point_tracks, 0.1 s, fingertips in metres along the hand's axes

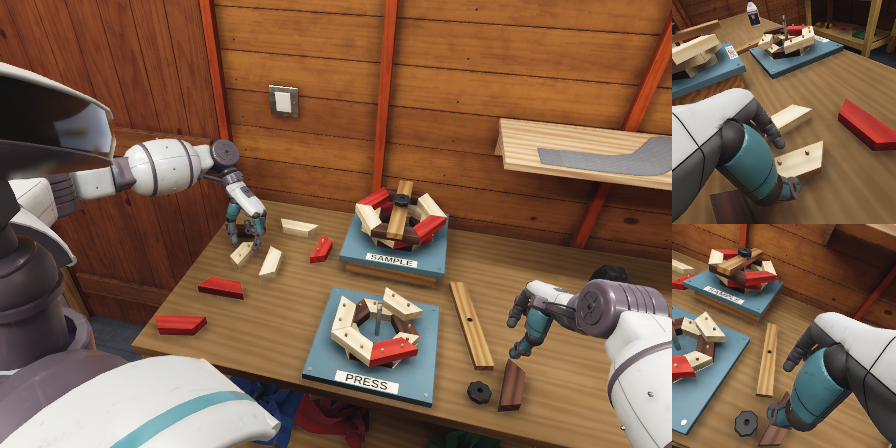R 341 210 830, -26 74 62, 24 -57 78, 32, tips 22 21 153, 22 94 155, 9 54 92. L -262 51 1257, -15 94 31, -92 -25 31, 29, tips 22 -24 153, 22 -92 155, 9 -55 92. Base. Camera 839, 1 -80 -60
0: (550.4, 293.4, 0.756)
1: (515.8, 344.7, 0.810)
2: (513.4, 323.4, 0.851)
3 thumb: (0.022, 0.021, 0.153)
4 index: (0.022, 0.094, 0.155)
5 middle: (0.009, 0.054, 0.092)
10: (247.5, 201.1, 1.220)
11: (236.7, 238.7, 1.265)
12: (251.2, 243.1, 1.250)
13 thumb: (0.022, -0.024, 0.153)
14 index: (0.022, -0.092, 0.155)
15 middle: (0.009, -0.055, 0.092)
base: (0.000, 0.000, 0.000)

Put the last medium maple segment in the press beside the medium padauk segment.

0: (550.3, 293.2, 0.755)
1: (515.7, 344.7, 0.809)
2: (513.3, 323.2, 0.851)
4 index: (0.021, 0.095, 0.155)
5 middle: (0.009, 0.055, 0.092)
10: (246.8, 206.0, 1.224)
11: (236.4, 243.4, 1.269)
12: (250.3, 247.6, 1.255)
13 thumb: (0.022, -0.025, 0.153)
14 index: (0.022, -0.091, 0.155)
15 middle: (0.009, -0.055, 0.093)
